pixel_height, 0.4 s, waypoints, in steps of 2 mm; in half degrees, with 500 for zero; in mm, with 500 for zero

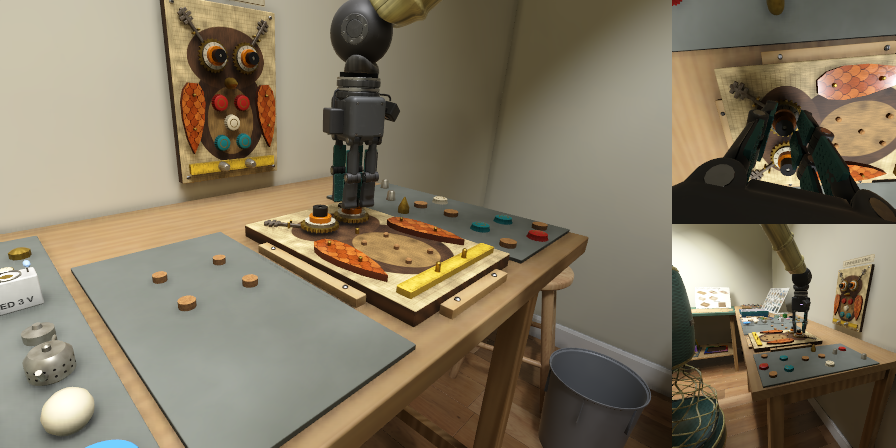R 32 161 597, 0 100 0, 38 0 -92, 29. Camera 1008, 1 34 94, 100 -3 0

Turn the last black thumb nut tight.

R351193423500396500499
